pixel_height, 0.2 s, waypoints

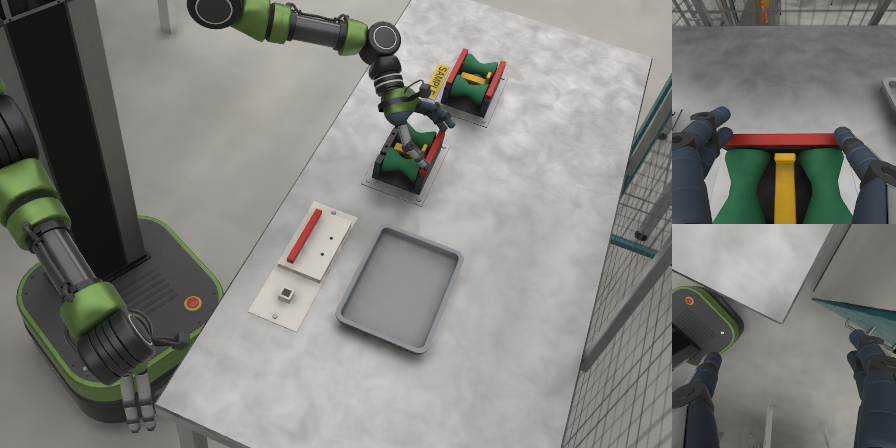R -214 1078 522, 3 100 -2, 17 -3 -99, 126, tips 0 -75 146, 12 74 147, -12 74 147. L 301 1082 1089, 73 62 -30, -44 8 -89, 106, tips 0 62 146, 12 -62 147, -12 -61 147. Base. Camera 1173, 7 78 62, 100 -9 0

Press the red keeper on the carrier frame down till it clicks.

R141379094500500500500 L432146080500500500501t500501500i500500500m500500500 B500500500
